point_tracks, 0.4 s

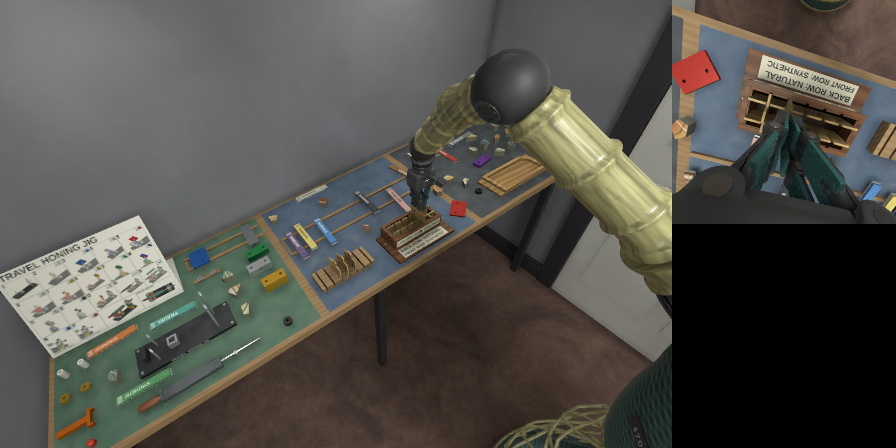R 292 -74 1194, 11 70 70, -84 44 -31, 3. Base. Camera 954, -11 -70 -71
0: (420.0, 174.8, 1.110)
1: (420.3, 200.7, 1.198)
2: (415.2, 203.4, 1.191)
base: (0.000, 0.000, 0.000)

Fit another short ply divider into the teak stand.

0: (419.5, 181.0, 1.129)
1: (419.4, 206.2, 1.216)
2: (415.2, 208.6, 1.210)
